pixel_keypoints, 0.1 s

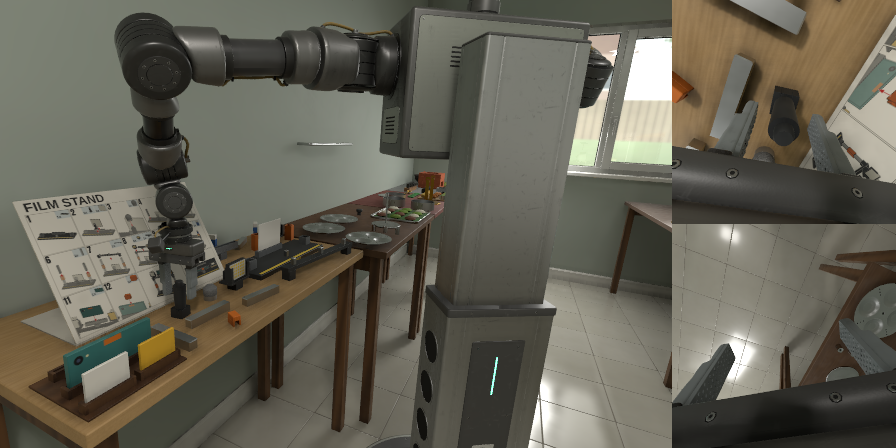R 471 -249 1348, -4 97 23, -99 -1 -14, 110. L -352 151 842, -4 97 23, -96 -10 26, 54. Camera 417, 4 -97 -23

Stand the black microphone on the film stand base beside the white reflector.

R633344500 L341522500337597495351600506
